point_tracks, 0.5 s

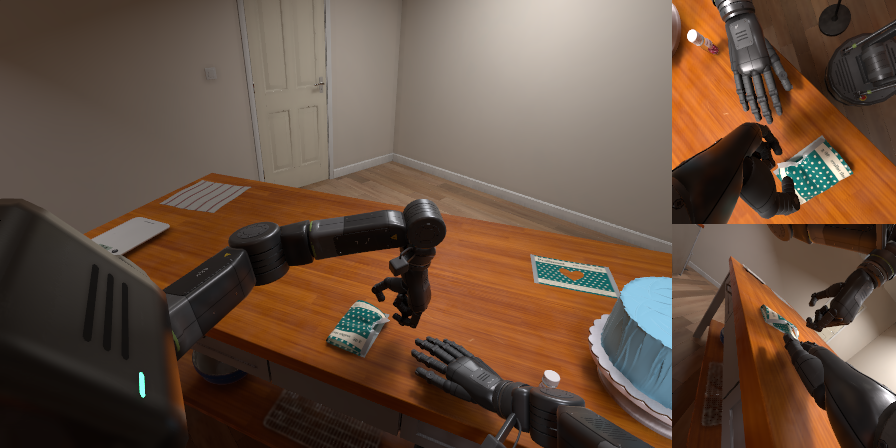R 213 334 704, -18 65 74, -52 -71 49, 27, tips 56 104 74, 26 139 102, 4 153 102, -18 145 97, -40 123 85. L 105 179 765, -57 48 67, -64 -77 1, 20, tips 17 -22 106, 17 -72 107, 6 -43 74, -10 -40 66, -22 -40 59. Camera 1513, -2 -88 -48
0: (473.1, 373.9, 0.615)
1: (452.5, 406.2, 0.692)
2: (436.4, 383.4, 0.715)
3: (0.056, 0.104, 0.074)
4: (0.026, 0.139, 0.102)
5: (0.004, 0.153, 0.102)
6: (-0.018, 0.145, 0.097)
7: (-0.040, 0.123, 0.085)
10: (426.3, 287.1, 0.685)
11: (378.4, 300.3, 0.765)
12: (390.5, 314.9, 0.765)
13: (0.017, -0.022, 0.106)
14: (0.017, -0.072, 0.107)
15: (0.006, -0.043, 0.074)
16: (-0.010, -0.040, 0.066)
17: (-0.022, -0.040, 0.059)

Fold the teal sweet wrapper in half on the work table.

0: (473.3, 373.9, 0.615)
1: (452.8, 406.4, 0.692)
2: (436.4, 383.2, 0.715)
4: (0.027, 0.142, 0.098)
10: (419.8, 277.0, 0.683)
11: (372.5, 291.4, 0.763)
12: (384.6, 306.0, 0.762)
13: (0.017, -0.023, 0.107)
15: (0.006, -0.044, 0.074)
17: (-0.021, -0.040, 0.059)
